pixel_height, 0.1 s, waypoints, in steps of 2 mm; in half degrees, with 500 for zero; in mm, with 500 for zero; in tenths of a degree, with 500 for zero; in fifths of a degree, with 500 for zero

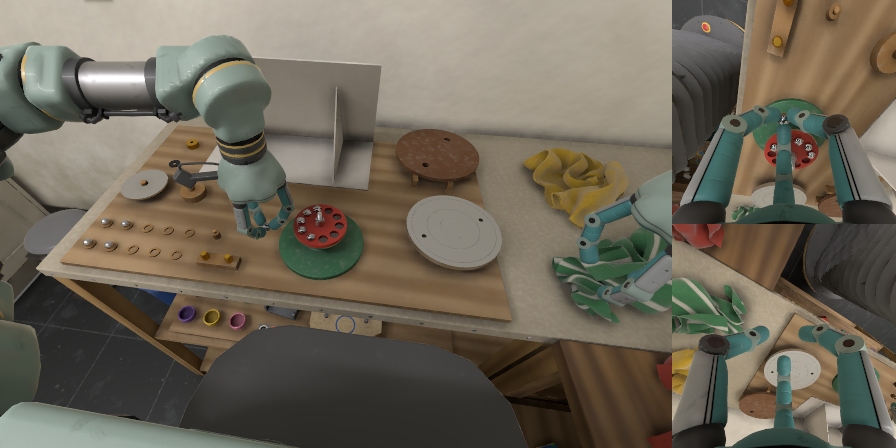R 332 308 179, 0 100 0, -99 0 14, 40, tips 0 -28 146, 24 14 147, -24 14 147. L -123 388 322, -1 100 0, -63 -1 77, 11, tips 0 13 146, 12 -7 146, -12 -7 146. Base. Head 8 50. Camera 1355, 0 77 64, 100 0 0

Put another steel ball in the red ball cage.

R613273524500500500501t500500500i500500500m500500500 L311224488500500499489t500495497i491505495m507504496 B500500500 E496500
